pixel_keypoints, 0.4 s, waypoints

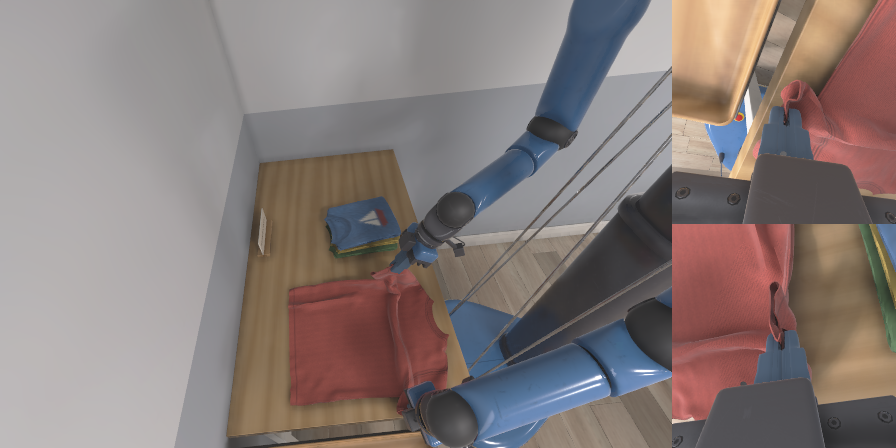R 157 110 807, -43 63 65, -5 -74 68, 4. L 172 398 674, -2 46 89, -33 -84 43, 3. Base. Camera 815, -6 -65 -76

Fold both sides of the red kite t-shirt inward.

R592551456565594471563585462 L594780500577767498580780502 B500500500
